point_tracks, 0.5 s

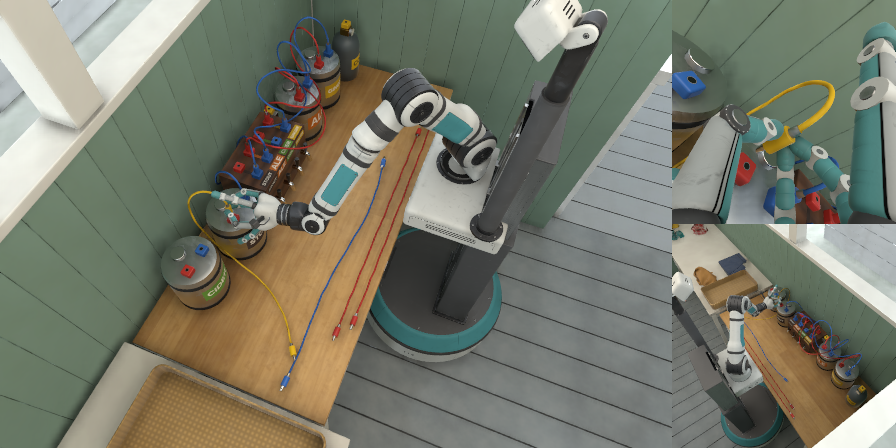R -295 -45 1328, -97 -12 23, 23 -81 55, 12, tips 0 -14 142, 100 -33 140, 6 12 143, -7 12 142, -110 -36 130. Base. Camera 1395, 0 -51 -86
0: (269.2, 211.9, 1.301)
1: (226.8, 211.5, 1.319)
2: (230.8, 202.4, 1.337)
3: (0.000, -0.014, 0.142)
4: (0.100, -0.033, 0.140)
5: (0.006, 0.012, 0.143)
6: (-0.007, 0.012, 0.142)
7: (-0.110, -0.036, 0.130)
base: (0.000, 0.000, 0.000)

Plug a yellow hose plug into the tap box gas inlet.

0: (266.7, 215.3, 1.321)
1: (225.6, 213.3, 1.343)
2: (228.1, 207.7, 1.354)
3: (0.000, 0.011, 0.121)
5: (-0.007, -0.009, 0.125)
6: (0.007, -0.008, 0.125)
7: (-0.112, -0.036, 0.129)
